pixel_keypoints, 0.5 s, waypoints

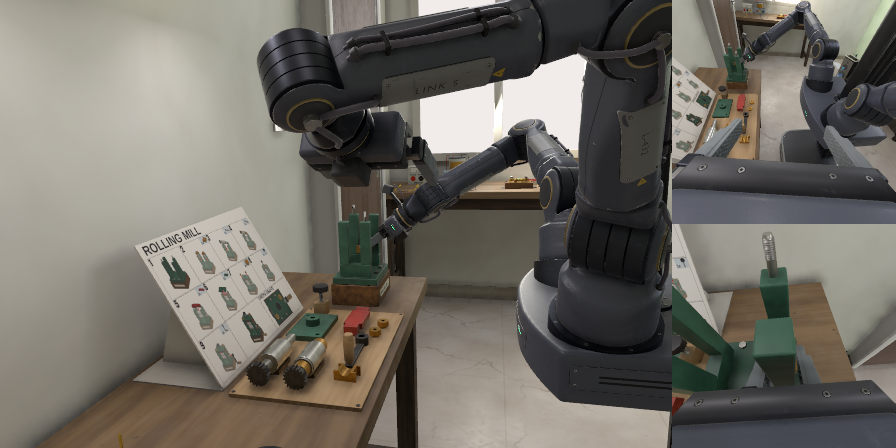R 83 60 1445, -74 58 34, 28 -20 94, 30. L 60 -60 658, 41 29 87, 90 2 -43, 110. Base. Camera 459, -5 -98 -19

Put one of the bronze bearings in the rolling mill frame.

R563496501527537504531532498 L510363499 B500500500
